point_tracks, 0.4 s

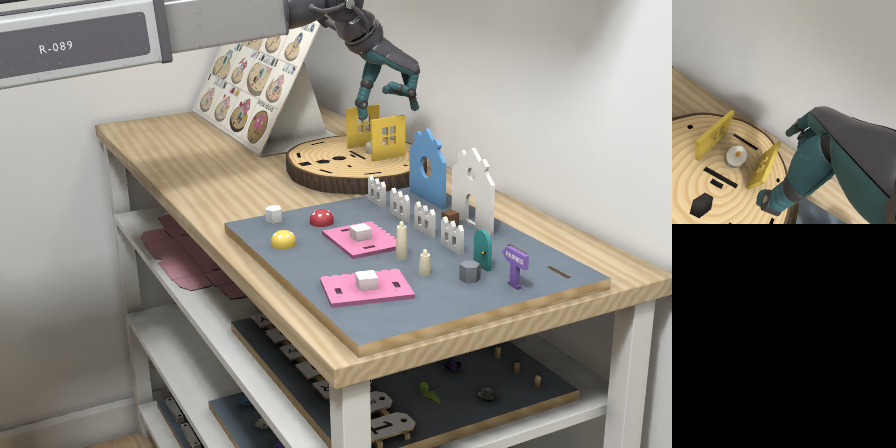R 94 -200 1583, -1 91 42, 90 -17 39, 55, tips 16 -4 122, 16 97 121, 7 34 79, -8 30 73, -18 31 64. Base. Camera 505, -3 -93 -36
0: (392.0, 38.5, 1.532)
1: (370.3, 110.0, 1.568)
2: (408.2, 104.6, 1.597)
3: (0.016, -0.004, 0.122)
4: (0.016, 0.097, 0.121)
5: (0.007, 0.034, 0.079)
6: (-0.008, 0.030, 0.073)
7: (-0.018, 0.031, 0.064)
base: (0.000, 0.000, 0.000)

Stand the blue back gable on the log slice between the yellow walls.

0: (394.5, 29.8, 1.494)
1: (371.0, 102.4, 1.538)
2: (417.7, 98.8, 1.550)
3: (0.015, -0.007, 0.122)
4: (0.016, 0.101, 0.120)
5: (0.007, 0.036, 0.085)
6: (-0.009, 0.031, 0.076)
7: (-0.018, 0.032, 0.070)
